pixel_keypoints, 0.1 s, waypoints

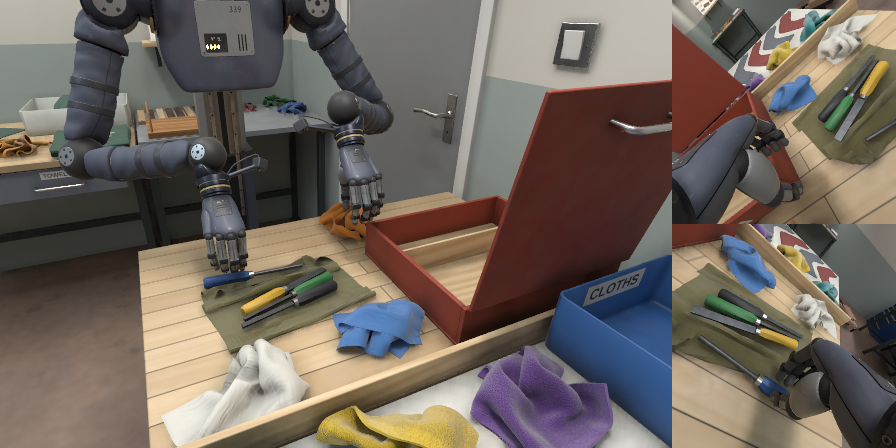R -202 77 838, -1 89 46, 41 43 -80, 13, tips 15 33 125, 21 61 125, 4 61 125, -12 62 121, -28 64 109. L 34 -27 880, -1 89 46, -32 -44 84, 53, tips 15 -13 125, 21 -81 126, 4 -81 126, -13 -81 121, -28 -82 110. Base. Camera 1304, 1 -89 -46

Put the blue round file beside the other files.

R394475501398545513405566487t500486500i500513500m500513500r500513500l500510500 L517399500508468503522491497t501501500i500500500m500500500r500500500l500501500 B500500501
